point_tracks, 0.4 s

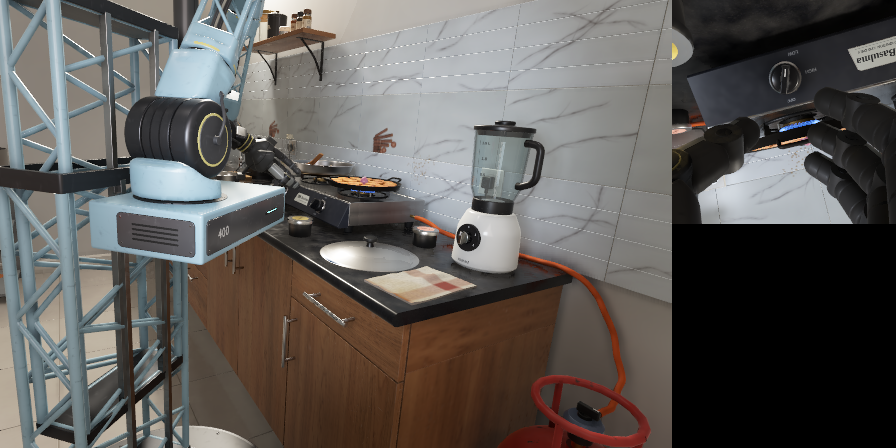R -146 -145 1367, 66 51 55, -31 -48 82, 39, tips 0 -32 176, 30 32 178, 0 30 178, -30 30 178. Base. Camera 1157, 7 -97 -23
0: (262.5, 156.5, 1.300)
1: (292.3, 182.1, 1.343)
2: (288.3, 175.0, 1.391)
3: (0.000, -0.032, 0.176)
4: (0.030, 0.032, 0.178)
5: (0.000, 0.030, 0.178)
6: (-0.030, 0.030, 0.178)
base: (0.000, 0.000, 0.000)

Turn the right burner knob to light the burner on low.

0: (261.5, 155.5, 1.299)
1: (291.4, 181.3, 1.341)
2: (287.4, 174.1, 1.389)
4: (0.030, 0.030, 0.178)
